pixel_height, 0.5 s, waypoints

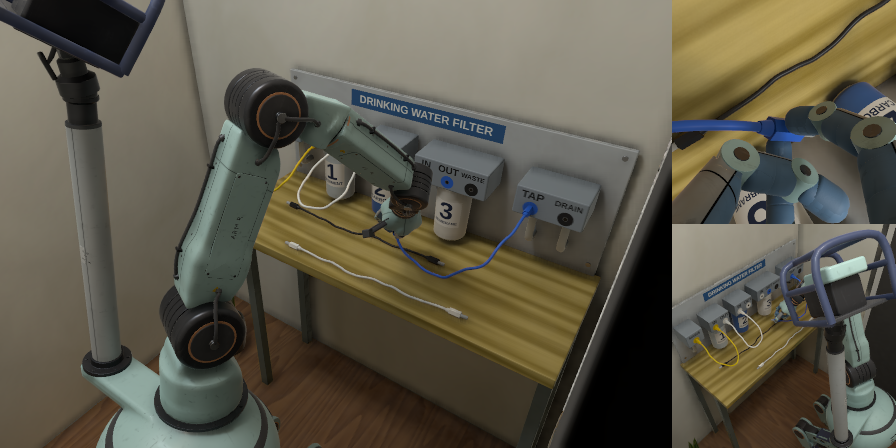R 131 726 991, -3 82 57, -5 -57 82, 19, tips 0 28 100, 11 3 143, -12 3 143. Base. Camera 821, -1 58 81, 100 1 0

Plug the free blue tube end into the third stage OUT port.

R423201169501570499485t500500500i486496492m514497494 B500500500
